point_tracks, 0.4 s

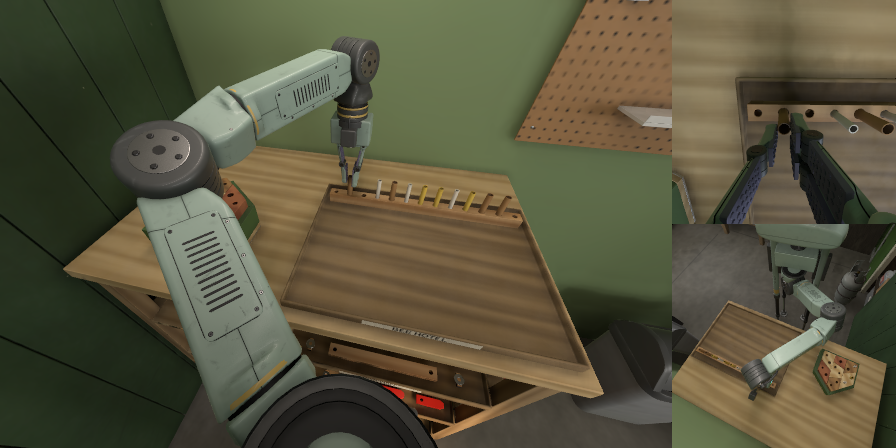R 35 -120 629, 1 72 70, 98 15 -16, 13. Base. Head 2 45. Camera 450, 0 -71 -70
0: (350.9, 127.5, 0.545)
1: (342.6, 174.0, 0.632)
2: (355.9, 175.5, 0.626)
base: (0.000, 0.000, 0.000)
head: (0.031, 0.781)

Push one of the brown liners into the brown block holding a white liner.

0: (350.0, 108.8, 0.517)
1: (342.1, 160.2, 0.603)
2: (354.7, 161.5, 0.598)
